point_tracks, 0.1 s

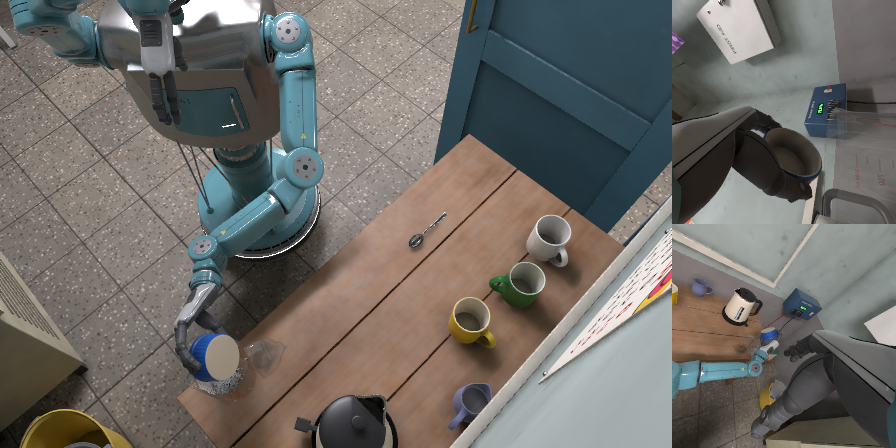R -276 -232 967, 5 46 89, -2 89 -46, 96, tips 15 -12 123, 21 106 124, 4 106 125. L -235 252 1053, 54 82 -22, 57 -16 81, 80, tips 16 0 125, 21 -95 125, 4 -95 125. Camera 2048, -5 -46 -89
0: (154.0, 38.6, 0.861)
1: (182.0, 64.9, 0.994)
2: (172.2, 116.8, 0.941)
3: (0.015, -0.012, 0.123)
4: (0.021, 0.106, 0.124)
5: (0.004, 0.106, 0.125)
10: (181.4, 301.9, 1.079)
11: (230.3, 346.3, 1.093)
12: (191.0, 364.9, 1.013)
13: (0.016, 0.000, 0.125)
14: (0.021, -0.095, 0.125)
15: (0.004, -0.095, 0.125)

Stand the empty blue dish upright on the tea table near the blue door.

0: (153.9, 38.5, 0.861)
1: (181.9, 64.8, 0.994)
2: (172.1, 116.7, 0.941)
10: (181.4, 301.7, 1.079)
11: (227.6, 347.5, 1.087)
12: (194.2, 363.2, 1.018)
13: (0.017, -0.042, 0.120)
14: (0.021, -0.066, 0.125)
15: (0.004, -0.081, 0.124)
